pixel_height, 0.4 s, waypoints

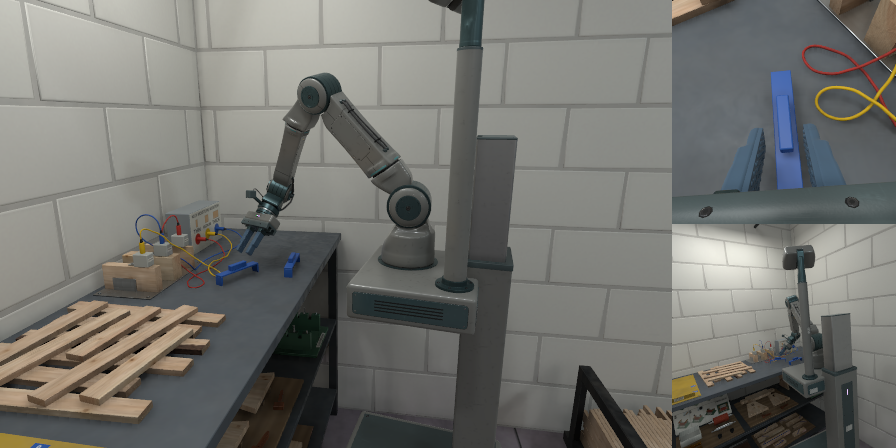R -274 386 1238, -42 71 -56, -80 0 60, 32. Base. Camera 467, 0 24 97, 100 0 0

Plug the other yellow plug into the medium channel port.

R238260053500499499500 B500500500
